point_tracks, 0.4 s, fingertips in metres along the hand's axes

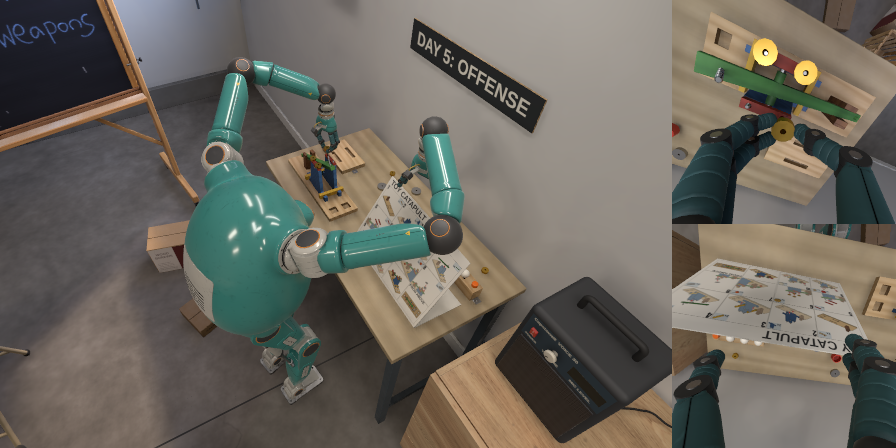R 259 -92 1235, 0 66 75, -64 -58 51, 126, tips 0 -75 146, 12 74 147, -12 74 147. L -37 -310 1613, 0 67 74, -76 -48 43, 17, tips 0 18 145, 12 -16 146, -12 -16 146. Base. Camera 1204, -1 -66 -75
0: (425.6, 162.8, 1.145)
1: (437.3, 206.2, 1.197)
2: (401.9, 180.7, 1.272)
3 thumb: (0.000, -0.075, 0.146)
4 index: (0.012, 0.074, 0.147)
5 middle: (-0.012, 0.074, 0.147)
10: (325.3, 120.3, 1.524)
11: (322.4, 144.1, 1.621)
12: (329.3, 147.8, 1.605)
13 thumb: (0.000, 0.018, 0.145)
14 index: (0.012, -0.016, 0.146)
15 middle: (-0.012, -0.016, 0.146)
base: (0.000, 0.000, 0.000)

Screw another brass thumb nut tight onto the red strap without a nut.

0: (425.9, 163.0, 1.145)
1: (437.6, 206.4, 1.198)
2: (402.1, 180.8, 1.272)
10: (325.7, 121.6, 1.529)
11: (323.9, 146.1, 1.623)
12: (328.1, 148.3, 1.613)
13 thumb: (0.000, 0.009, 0.141)
14 index: (0.012, -0.009, 0.143)
15 middle: (-0.012, -0.008, 0.144)
